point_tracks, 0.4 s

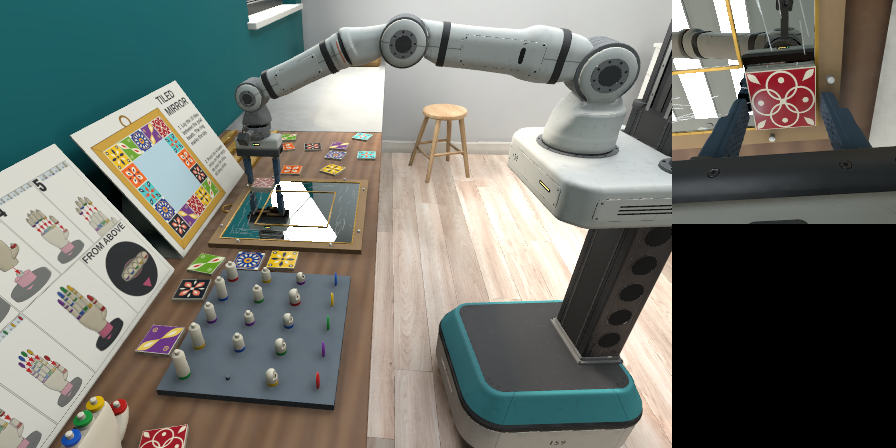R -194 -122 1100, 3 85 53, -99 -4 11, 63. Base. Camera 502, -3 -85 -53
0: (257.2, 135.0, 1.037)
1: (277.9, 178.3, 1.095)
2: (248.1, 177.5, 1.105)
base: (0.000, 0.000, 0.000)

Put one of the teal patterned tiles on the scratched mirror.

0: (257.4, 131.2, 1.033)
1: (278.7, 174.8, 1.091)
2: (247.6, 174.0, 1.101)
